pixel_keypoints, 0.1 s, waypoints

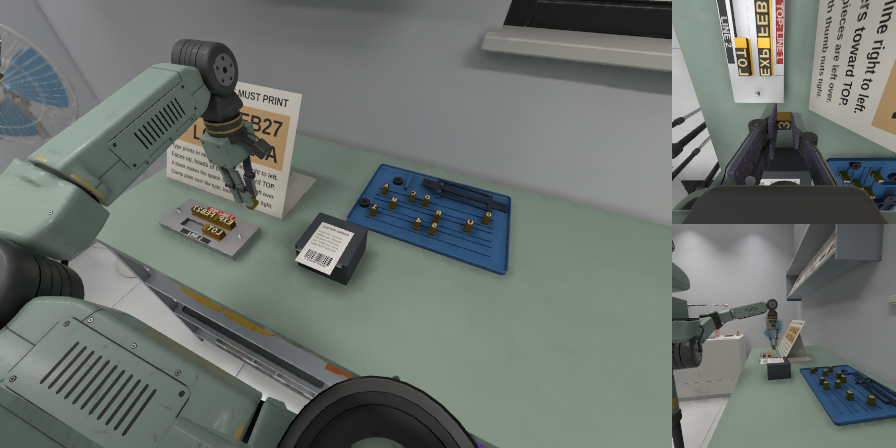R -193 -67 581, 1 69 73, 44 -66 61, 17. Base. Head 21 46. Camera 1320, 0 -69 -73

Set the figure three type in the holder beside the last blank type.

R345403536361478535372465527 B500500500 E499500
